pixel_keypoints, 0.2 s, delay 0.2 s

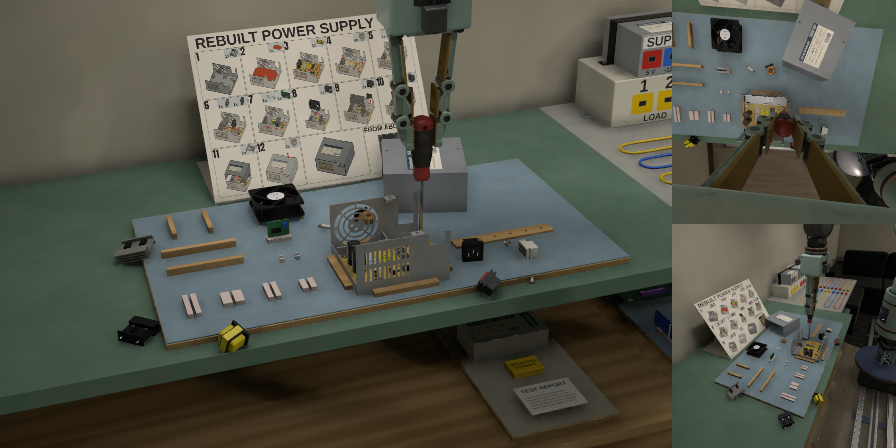R 128 -140 1566, 3 87 48, 97 -13 18, 30. Base. Camera 816, -3 -89 -46

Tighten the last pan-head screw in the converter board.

R585244501575365494591352506 B500500500
